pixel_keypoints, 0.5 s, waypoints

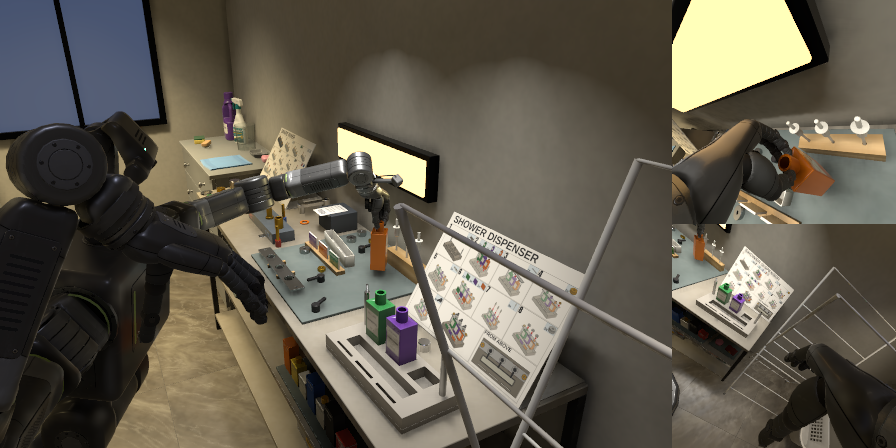R -151 106 563, 3 93 37, 90 -18 39, 96, tips 15 -12 123, 21 106 124, 4 106 125, -13 107 122, -28 104 102. L 129 -2 1504, 2 93 38, -46 34 -82, 17, tips 15 -32 123, 23 -65 125, 6 -64 124, -10 -40 60, -21 -40 54. Base. Camera 736, -2 -93 -37

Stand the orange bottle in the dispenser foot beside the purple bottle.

R351490500t500500500 L542438499541497503543493495t503477491i498515496m500510496r499499497l500499497 B500500500
